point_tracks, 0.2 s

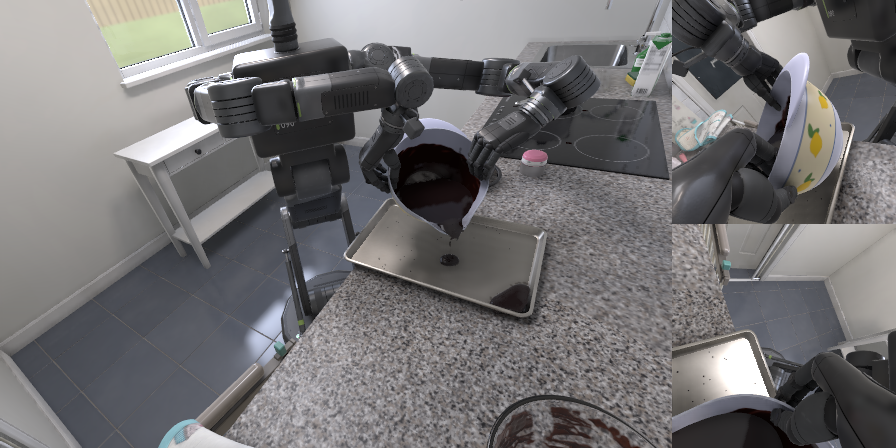R 118 -86 739, 43 62 66, -90 31 29, 0, tips 16 41 124, 21 53 125, 4 54 125, -13 51 122, -28 51 109. L 318 -121 742, -8 72 68, 96 -12 24, 0, tips 16 -40 123, 23 -52 124, 5 -53 125, -11 -56 120, -27 -61 108. Camera 543, -13 -79 -61
0: (369.1, 142.0, 0.659)
1: (392.8, 182.6, 0.736)
2: (384.3, 185.8, 0.741)
3: (0.016, 0.041, 0.124)
4: (0.021, 0.053, 0.125)
5: (0.004, 0.054, 0.125)
6: (-0.013, 0.051, 0.122)
7: (-0.028, 0.051, 0.109)
10: (501.0, 117.7, 0.660)
11: (482.0, 168.1, 0.744)
12: (474.3, 168.8, 0.739)
13: (0.016, -0.040, 0.123)
14: (0.023, -0.052, 0.124)
15: (0.005, -0.053, 0.125)
16: (-0.011, -0.056, 0.120)
17: (-0.027, -0.061, 0.108)

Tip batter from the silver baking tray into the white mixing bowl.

0: (368.7, 141.3, 0.659)
1: (392.6, 182.1, 0.735)
2: (384.0, 185.3, 0.741)
3: (0.019, 0.068, 0.111)
4: (0.020, 0.039, 0.119)
5: (0.004, 0.049, 0.123)
6: (-0.012, 0.046, 0.119)
7: (-0.028, 0.050, 0.109)
10: (501.2, 116.9, 0.659)
11: (482.2, 167.4, 0.744)
12: (474.4, 168.1, 0.739)
13: (0.020, -0.068, 0.109)
14: (0.020, -0.038, 0.118)
15: (0.005, -0.043, 0.119)
16: (-0.011, -0.051, 0.118)
